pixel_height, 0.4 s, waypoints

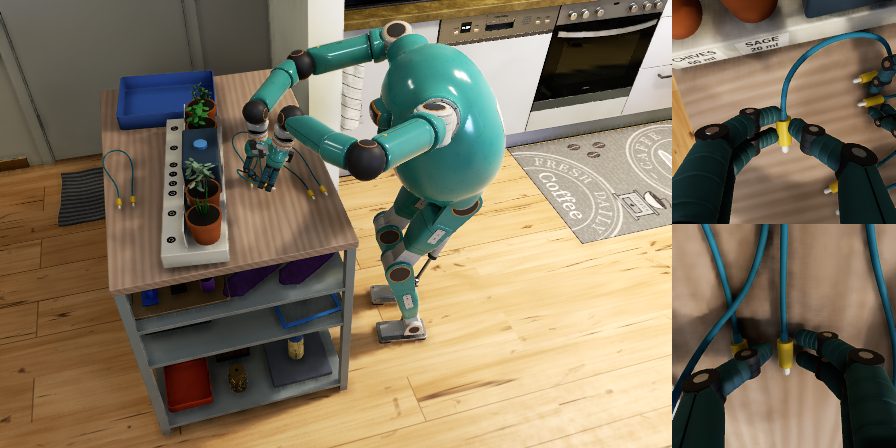R -203 1275 1513, 4 100 -6, 97 -3 24, 21, tips 0 -19 145, 12 19 147, -12 19 147. L -176 1166 1356, -35 94 -2, 8 4 100, 6, tips 0 12 144, 12 -10 146, -12 -11 147. Base. Camera 1293, 2 70 71, 100 -2 0

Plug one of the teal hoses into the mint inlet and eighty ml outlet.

R262176016500501500489t500505500i500493500m500493500 L264182127500500500494t500470481i500524488m500527486 B500500500
